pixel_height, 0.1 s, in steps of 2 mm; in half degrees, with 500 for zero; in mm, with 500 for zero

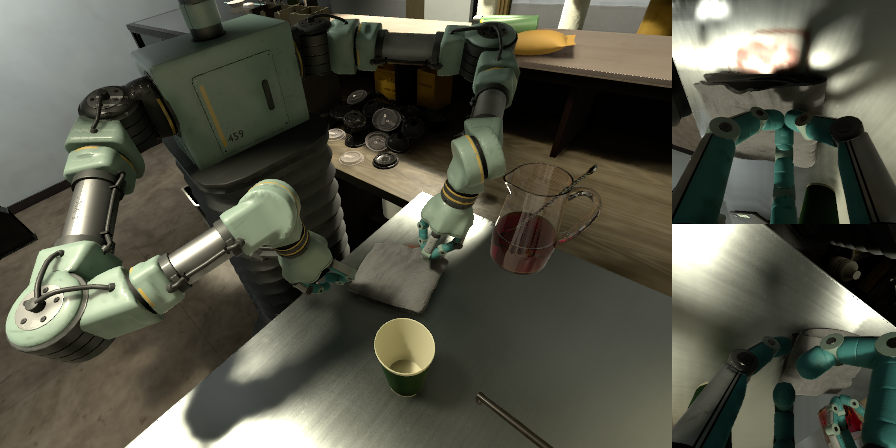R -102 529 404, 16 97 16, 67 -23 71, 10, tips 0 0 147, 17 10 109, -17 10 108. L 112 552 478, -28 96 4, 96 28 -9, 1, tips 0 9 145, 7 -4 144, -7 -4 144. Camera 1519, -10 68 73, 99 15 0

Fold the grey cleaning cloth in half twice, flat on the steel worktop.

R322284496501500500499t500500500i500500500m500500500 L428251484501499502499t500498499i497502499m503502498
